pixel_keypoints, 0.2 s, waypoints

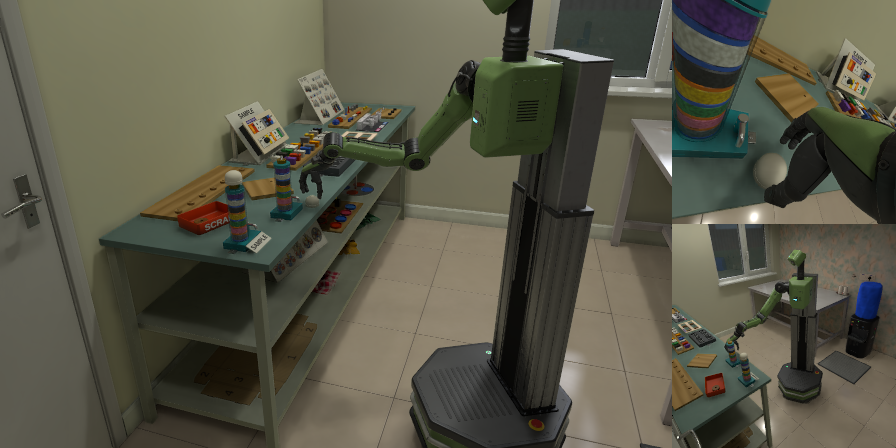R -87 -115 1911, 2 91 42, -66 -30 69, 65, tips 15 6 124, 23 86 125, 6 87 125, -10 40 66. Base. Camera 741, -2 -91 -42

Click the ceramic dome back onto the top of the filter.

R474416506482467509469460503t500506500i500492500m500492500r500500500 B500500500
